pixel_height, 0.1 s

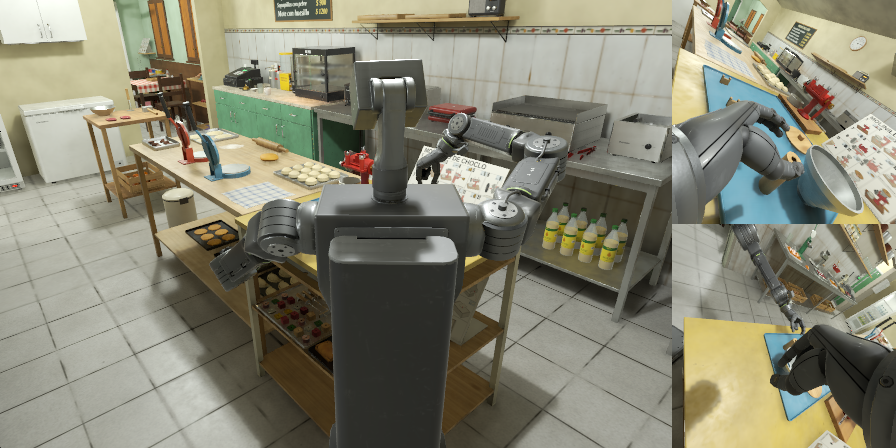R 264 474 1282, 0 100 0, -99 0 13, 5, tips 13 27 104, 13 52 106, 5 37 62, -8 34 55, -18 33 50. L -62 652 1419, 88 17 44, 45 0 -89, 46, tips 13 -10 104, 20 -69 106, 6 -69 105, -8 -33 56, -18 -33 50. Base. Camera 765, -1 42 91, 100 3 0

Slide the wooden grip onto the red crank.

R426185290500500500499t500500500i500500500m500500500l500500500 L328226091501500500500t500500500i500500500m500500500r500500500l500500500 B500500500
